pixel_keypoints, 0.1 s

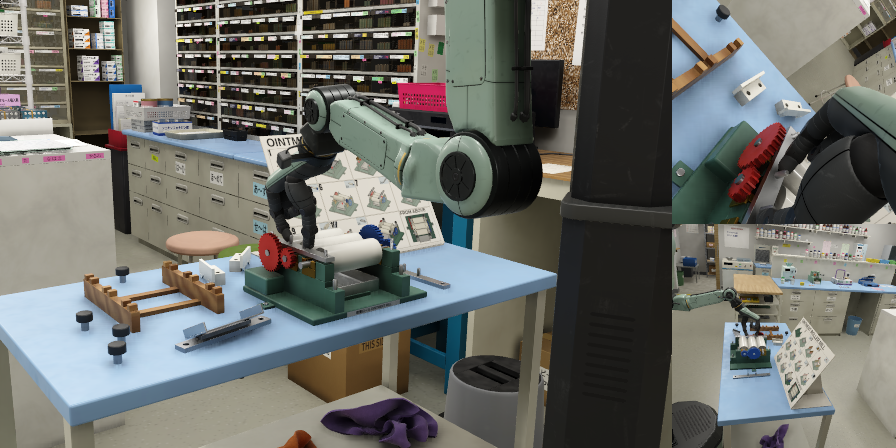R -69 20 1261, 13 93 33, -64 -18 75, 25, tips 20 26 149, 20 85 150, 8 54 76, -14 52 67. Base. Camera 420, 2 -98 -22

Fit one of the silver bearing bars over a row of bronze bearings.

R450421500466521504456516495t501526494i504474493m500500500r500500500 B500500500
